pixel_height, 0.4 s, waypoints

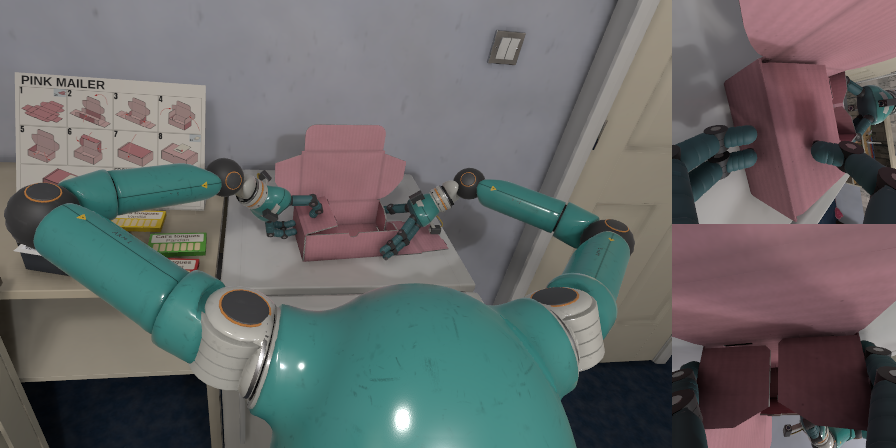R 171 603 888, -79 60 -9, 12 0 -99, 126, tips 0 -86 140, 12 76 146, -12 81 142. L -7 564 843, 67 63 40, 71 -70 -9, 46, tips 0 32 128, 12 -31 130, -12 -31 131. Base. Camera 627, 6 55 83, 99 -11 0

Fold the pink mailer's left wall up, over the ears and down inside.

R378231024500500500500t500502502i500500500m500500501 L305222060498498505501t500502503i500500500m500500500 B500500500
